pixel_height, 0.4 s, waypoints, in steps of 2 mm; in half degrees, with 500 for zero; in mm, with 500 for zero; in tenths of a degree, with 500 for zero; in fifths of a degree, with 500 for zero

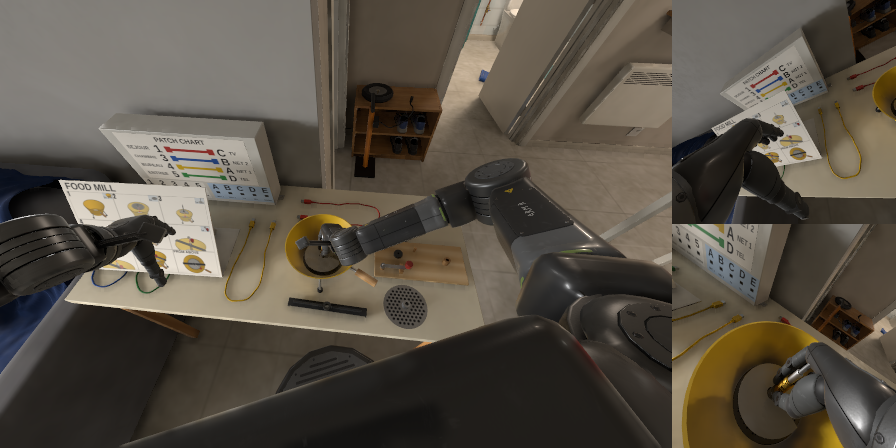R -38 654 374, -23 97 -2, -10 0 100, 9, tips 15 33 125, 24 54 126, 6 59 126, -10 41 61, -22 40 55. L -350 439 238, 0 100 0, 27 0 -96, 96, tips 15 12 123, 21 -106 124, 4 -106 125, -13 -107 122, -28 -104 102. Base. Head -16 54. Camera 1467, 0 81 58, 100 0 0

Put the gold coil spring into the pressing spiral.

R322248405500500500491t501506499i499497499m501496498r500499501l500500500 L164253514500500500500 B500500500
